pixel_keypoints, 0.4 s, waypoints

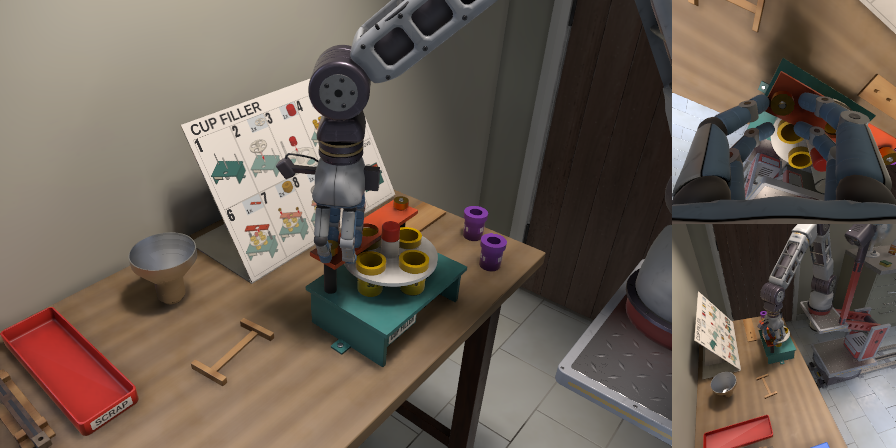R 7 33 858, 0 83 55, 20 -54 82, 31, tips 18 -23 146, 18 24 147, -18 20 145, -18 -20 145. Base. Camera 657, -1 -84 -55

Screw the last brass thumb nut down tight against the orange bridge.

R500417516511532523490513508t500500500i500499500m500504501r500497501 B500500500
